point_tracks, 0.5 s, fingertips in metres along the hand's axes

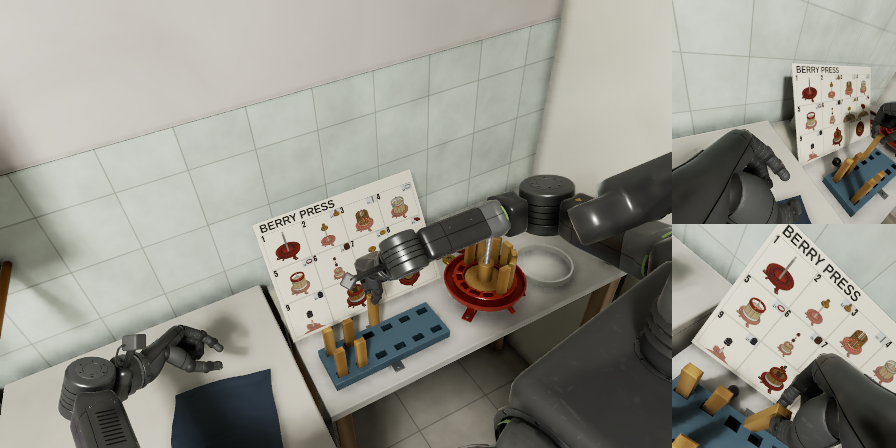R 77 154 981, 11 77 63, -45 -52 72, 0, tips 15 35 124, 16 57 126, 7 45 63, -10 41 57, -22 42 51. L -222 243 845, 80 37 47, 18 60 -78, 11, tips 15 -28 124, 15 -66 126, 6 -43 74, -10 -40 66, -22 -39 59. Base. Camera 883, -10 -78 -62
0: (367.3, 253.9, 0.906)
1: (373.3, 297.9, 0.974)
2: (368.4, 291.9, 0.989)
3 thumb: (0.015, 0.035, 0.124)
4 index: (0.016, 0.057, 0.126)
5 middle: (0.007, 0.045, 0.063)
6 ring: (-0.010, 0.041, 0.057)
7 little: (-0.022, 0.042, 0.051)
10: (150.4, 338.3, 0.789)
11: (214.6, 362.0, 0.833)
12: (215.0, 348.0, 0.857)
13 thumb: (0.015, -0.028, 0.124)
14 index: (0.015, -0.066, 0.126)
15 middle: (0.006, -0.043, 0.074)
16 ring: (-0.010, -0.040, 0.066)
17 little: (-0.022, -0.039, 0.059)
base: (0.000, 0.000, 0.000)

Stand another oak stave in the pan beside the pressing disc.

0: (412.7, 219.8, 0.935)
1: (416.1, 264.6, 1.003)
2: (409.4, 260.2, 1.016)
3 thumb: (0.016, 0.050, 0.120)
4 index: (0.018, 0.041, 0.120)
6 ring: (-0.010, 0.043, 0.056)
7 little: (-0.021, 0.042, 0.051)
10: (151.2, 337.8, 0.789)
11: (215.2, 361.7, 0.833)
12: (215.7, 347.5, 0.858)
